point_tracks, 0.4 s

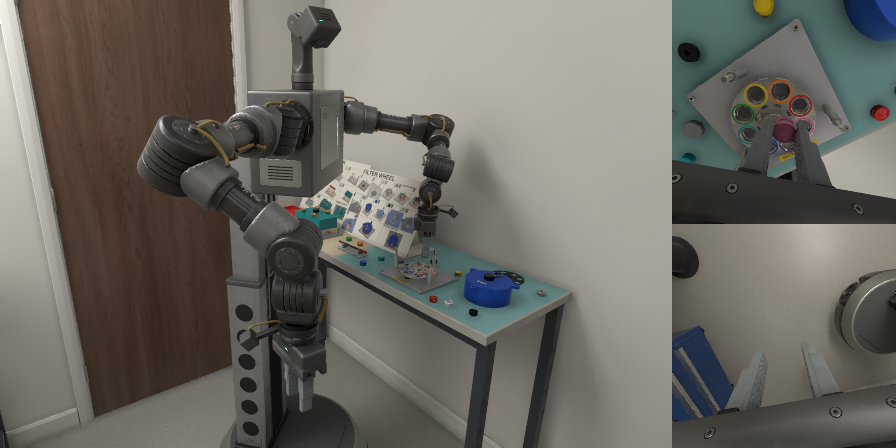R -66 307 792, -2 95 31, -55 -27 79, 39. L 300 92 1485, -1 95 30, -13 30 -95, 24. Base. Camera 639, 1 -95 -30
0: (297.3, 336.1, 0.755)
1: (306.1, 404.3, 0.769)
2: (290.2, 385.5, 0.815)
10: (427.0, 216.2, 1.449)
11: (424.8, 252.8, 1.464)
12: (424.0, 248.1, 1.506)
base: (0.000, 0.000, 0.000)

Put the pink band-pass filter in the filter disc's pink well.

0: (297.2, 336.3, 0.755)
1: (306.1, 404.4, 0.769)
2: (290.2, 385.6, 0.815)
10: (420.4, 229.5, 1.430)
11: (417.6, 265.8, 1.451)
12: (418.1, 262.0, 1.482)
